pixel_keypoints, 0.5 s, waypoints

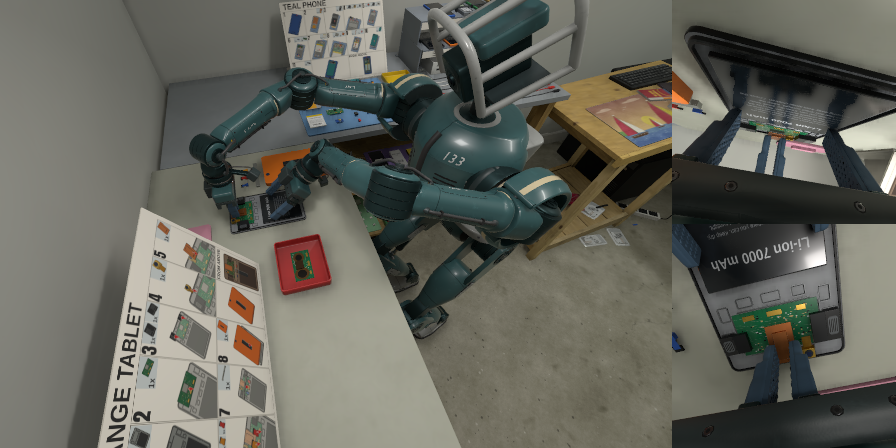R -281 -38 844, 2 61 80, 25 77 -59, 13. L -178 -60 861, -72 56 41, 26 76 -59, 86. Base. Camera 1516, -1 -61 -79

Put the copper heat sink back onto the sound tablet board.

R384430495397473491398481500 L465430506440491507435451507 B500500500
